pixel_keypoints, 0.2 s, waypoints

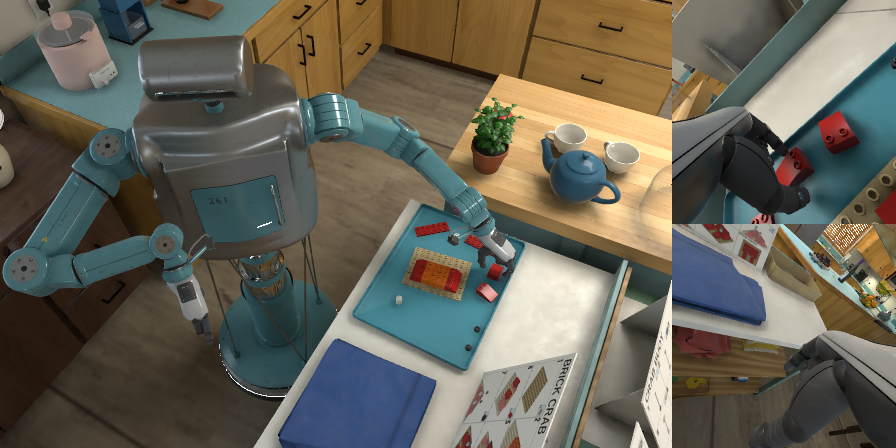R -302 229 1310, 6 62 78, 34 72 -60, 54, tips 15 0 124, 16 95 125, 6 43 74. L 424 120 1518, 6 62 78, -87 -36 35, 29, tips 15 -16 124, 16 -77 125, 6 -44 74. Base. Camera 2130, -6 -62 -78

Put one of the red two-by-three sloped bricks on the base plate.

R356605500366625501373668498t500500500i500500500m500500500 L664525500649561499663570501t500498500i500502500m500500500 B500500500
